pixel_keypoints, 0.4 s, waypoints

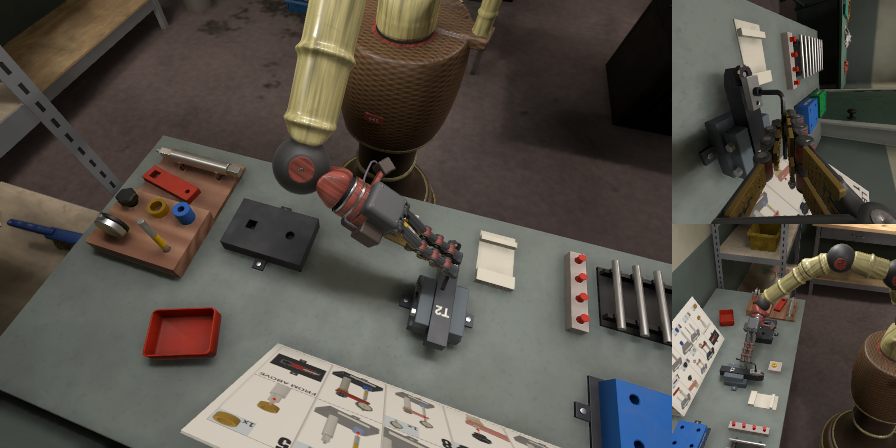R 178 62 554, 82 52 24, 42 -26 -87, 5. Base. Camera 630, -1 -52 -86

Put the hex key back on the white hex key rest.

R574466444624529460633530464 B500500500
